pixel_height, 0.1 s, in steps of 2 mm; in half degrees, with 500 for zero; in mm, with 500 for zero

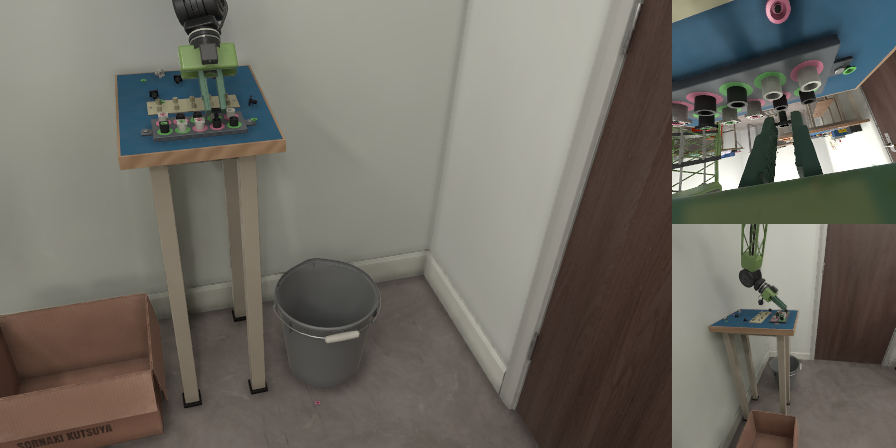R -216 562 1150, 21 67 -71, 96 0 28, 19. Camera 1401, 2 58 81, 100 -4 0

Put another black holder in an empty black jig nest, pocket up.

R216115417500500500495
